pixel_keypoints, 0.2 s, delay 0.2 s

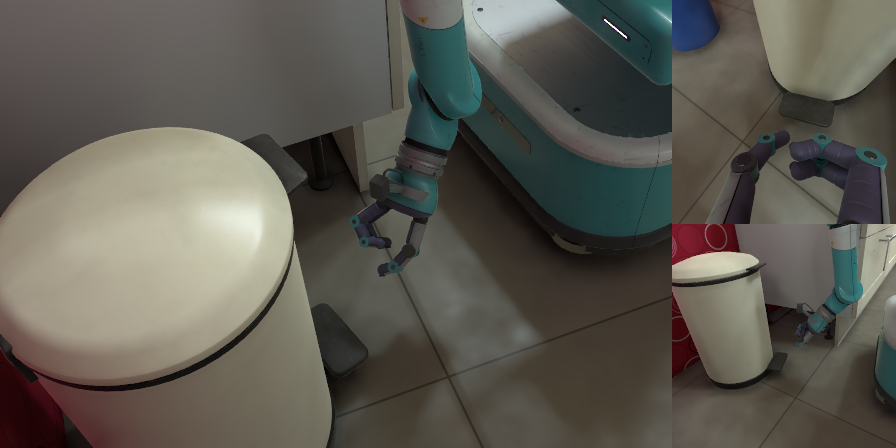R 60 52 1000, -31 93 21, -81 -37 46, 0, tips 0 -1 122, 10 11 91, -10 11 91. Camera 962, -10 -62 -78

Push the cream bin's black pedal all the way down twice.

R562453518526583522515571522t500500500i500499500m500499500
